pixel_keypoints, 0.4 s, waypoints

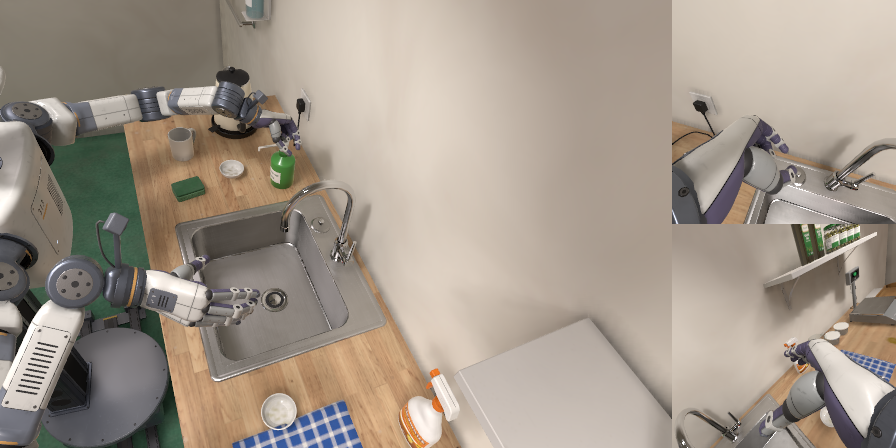R -185 92 735, 48 -14 87, 79 49 -36, 96, tips 15 -12 123, 21 106 124, 4 106 125, -13 107 122, -28 104 102. L -123 -213 1226, 42 83 36, -58 55 -60, 11, tips 16 -28 123, 16 -64 124, 6 -44 73, -10 -40 65, -22 -39 59. Base. Camera 2032, 14 -63 -76

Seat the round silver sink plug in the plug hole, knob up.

Ri500500500r500500500 L454404570466458586472447589t500505501i500493501m500500501r500500501l500500500 B500500500
